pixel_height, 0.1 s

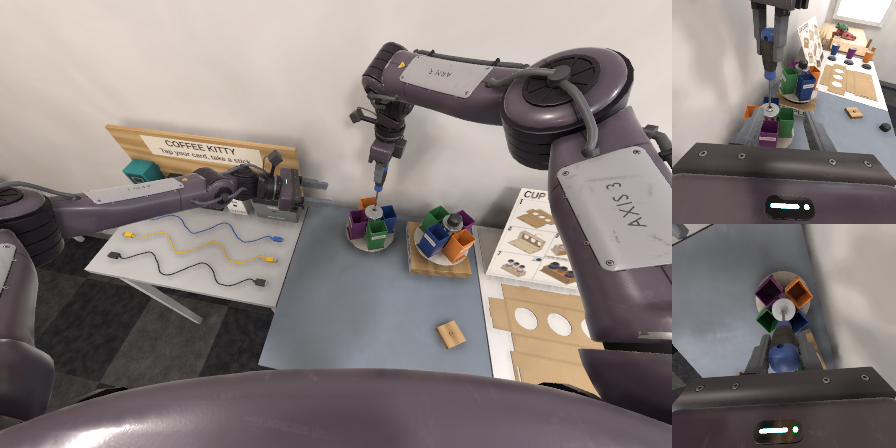R 123 486 517, 0 100 1, 44 -1 90, 33. L -30 506 457, 93 34 14, 15 -1 -99, 52. Base. Camera 792, 0 82 58, 100 0 0

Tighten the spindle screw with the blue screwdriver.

R380173301500557501467 L324193286500500500500 B500500500
